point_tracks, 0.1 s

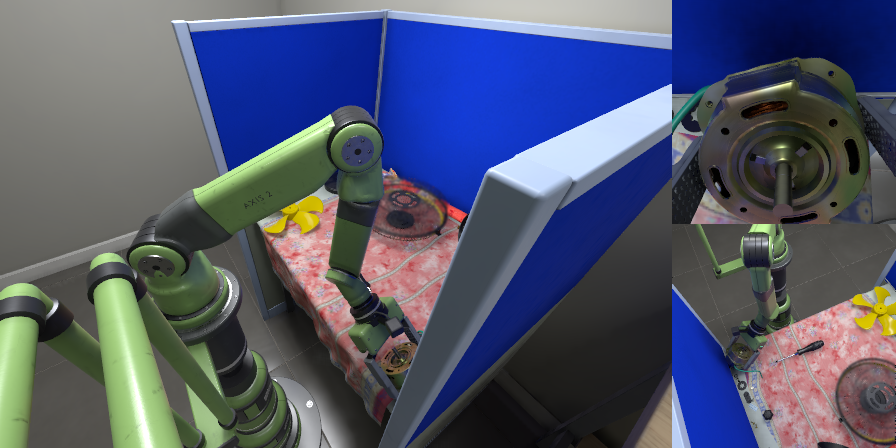R 143 292 571, 55 83 9, -66 49 -57, 100. Camera 645, 0 -76 -65
0: (374.3, 320.2, 0.560)
1: (420.6, 346.0, 0.605)
2: (389.9, 392.9, 0.536)

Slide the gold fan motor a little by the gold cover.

0: (374.6, 320.6, 0.558)
1: (420.4, 348.2, 0.599)
2: (392.0, 391.6, 0.536)
